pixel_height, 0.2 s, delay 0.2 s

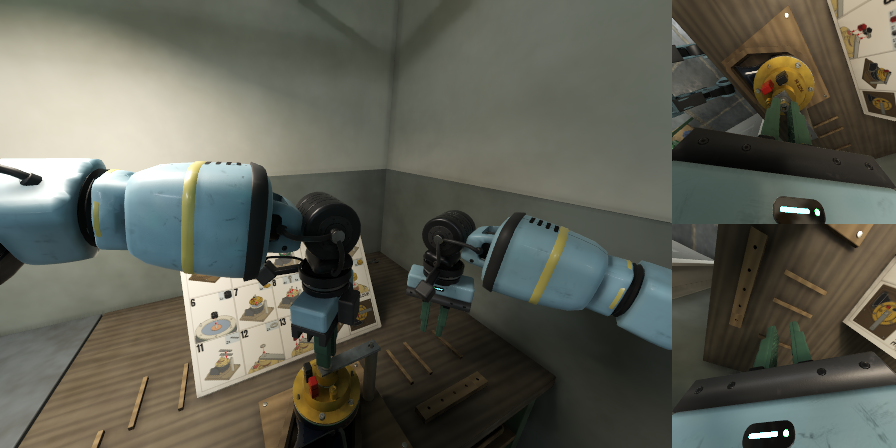R 197 366 389, 0 100 0, -89 -1 46, 18. L -14 309 275, 0 100 -1, 35 1 93, 12. Base. Camera 467, 0 34 94, 100 0 0

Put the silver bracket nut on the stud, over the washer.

R431325101 L325355150500500500488 B500500500
